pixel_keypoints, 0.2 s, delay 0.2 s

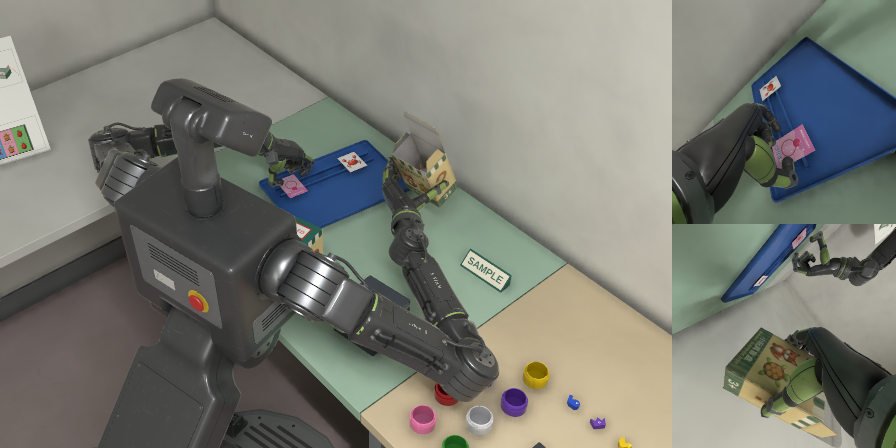R 182 -101 1850, 60 -65 48, -77 -30 56, 96, tips 15 -13 123, 21 105 124, 4 101 126, -13 100 122, -28 105 102. L -109 -104 2097, 2 73 69, -85 37 -36, 28, tips 16 -17 106, 16 -77 107, 6 -43 74, -10 -40 66, -22 -39 60. Base. Camera 1396, -2 -72 -69

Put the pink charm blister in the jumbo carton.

R551481500603439501563419498t499511503i500492502m500493501r500498500l500500500 L453388507446450506465438507t500500500i500500500m500500500r500500500l500500500 B500500500
